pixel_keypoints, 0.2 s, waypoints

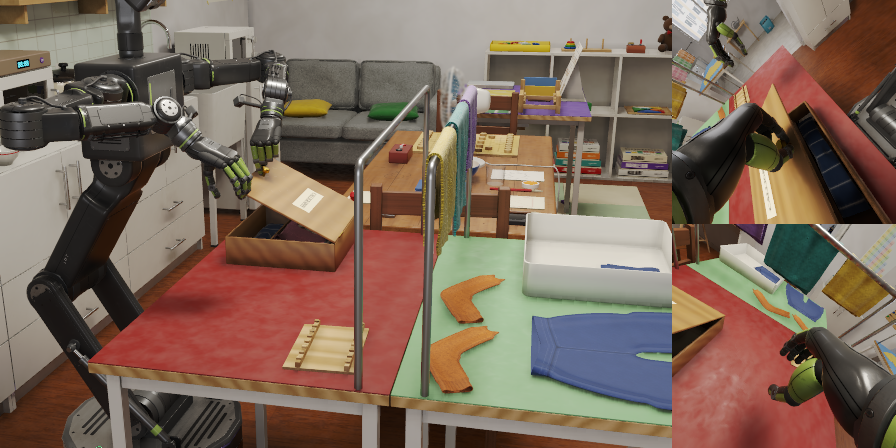R -237 -72 1873, 16 90 39, 96 -6 -26, 50, tips 15 14 124, 21 79 125, 4 79 125, -12 80 122, -27 82 109. L -198 -146 2237, 4 95 30, 24 -30 92, 0, tips 17 -39 122, 16 -58 124, 7 -45 63, -10 -43 56, -22 -42 51. Base. Camera 1527, -1 -95 -30

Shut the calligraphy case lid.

R384375500379452500411449499t500500500i500500500m500500500r500500500l500500500 L415374506420437505418441505t500494498i501510496m500500500r500500500l501501501 B500500500
